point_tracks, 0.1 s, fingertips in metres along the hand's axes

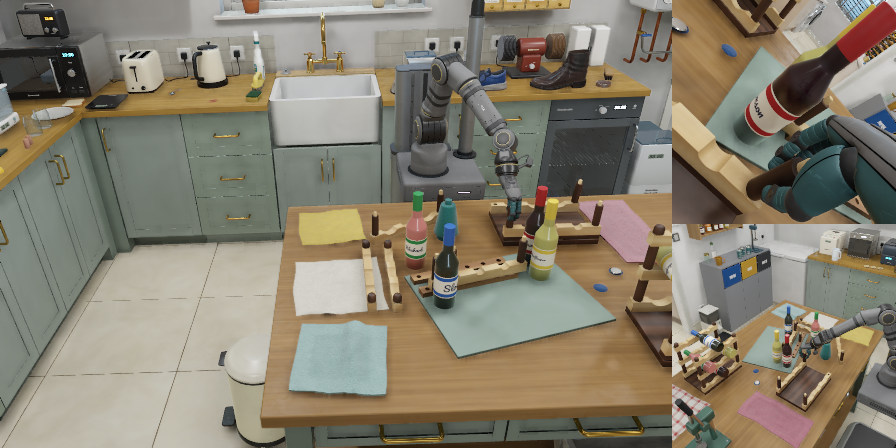R 509 -25 1592, 3 87 50, -1 50 -87, 12, tips 12 28 103, 20 52 105, 4 53 104. Base. Camera 908, -4 -86 -51
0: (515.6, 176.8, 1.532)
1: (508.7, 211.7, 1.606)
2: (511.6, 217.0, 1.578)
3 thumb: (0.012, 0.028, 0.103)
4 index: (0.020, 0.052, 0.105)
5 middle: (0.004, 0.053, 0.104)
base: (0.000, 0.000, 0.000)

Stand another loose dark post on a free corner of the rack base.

0: (514.9, 179.2, 1.536)
1: (508.5, 214.6, 1.605)
2: (510.3, 218.1, 1.588)
3 thumb: (0.015, 0.054, 0.092)
4 index: (0.018, 0.040, 0.101)
5 middle: (0.004, 0.038, 0.097)
